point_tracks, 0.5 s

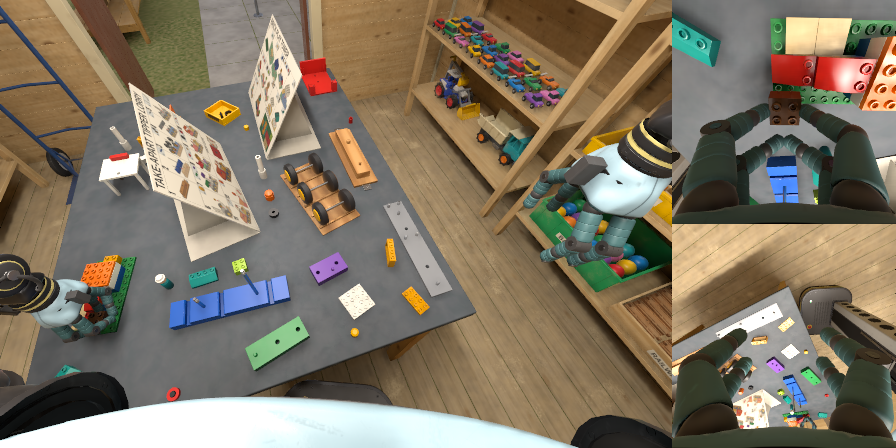R 310 6 399, -8 55 83, -12 82 -56, 76, tips 18 -46 131, 19 46 131, -19 46 131, -19 -46 131. L -499 200 598, 9 55 83, -16 -81 56, 26, tips 18 22 130, 19 -21 131, -19 -7 127, -19 7 126. Base. Head 4 56. Camera 1467, 0 -56 -83
0: (632.9, 166.8, 0.300)
1: (542.4, 201.0, 0.426)
2: (563.1, 256.8, 0.373)
3: (0.018, -0.046, 0.131)
4: (0.019, 0.046, 0.131)
5: (-0.019, 0.046, 0.131)
6: (-0.019, -0.046, 0.131)
10: (49.2, 298.2, 0.498)
11: (105.1, 306.0, 0.610)
12: (98.5, 327.5, 0.585)
13: (0.018, 0.022, 0.130)
14: (0.019, -0.021, 0.131)
15: (-0.019, -0.007, 0.127)
16: (-0.019, 0.007, 0.126)
base: (0.000, 0.000, 0.000)
head: (0.072, 0.978)

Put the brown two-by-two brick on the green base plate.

0: (632.8, 166.8, 0.299)
1: (542.3, 201.0, 0.426)
2: (563.0, 256.9, 0.373)
10: (60.3, 302.5, 0.518)
11: (111.4, 312.6, 0.626)
12: (107.3, 326.7, 0.609)
13: (0.018, 0.011, 0.127)
14: (0.019, -0.003, 0.125)
15: (-0.019, -0.005, 0.126)
16: (-0.019, 0.005, 0.126)
